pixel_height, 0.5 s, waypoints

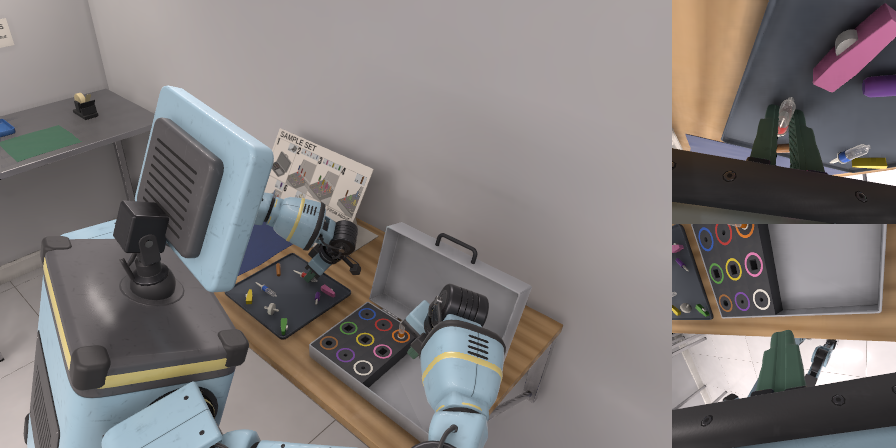R 159 806 748, -25 89 38, 68 44 -58, 0. L -72 1003 1219, -46 85 27, -52 -1 -86, 12. Base. Camera 1022, 0 56 83, 100 0 0

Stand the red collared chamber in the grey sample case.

R414350216500500500501 L318269066497496471488 B499500500
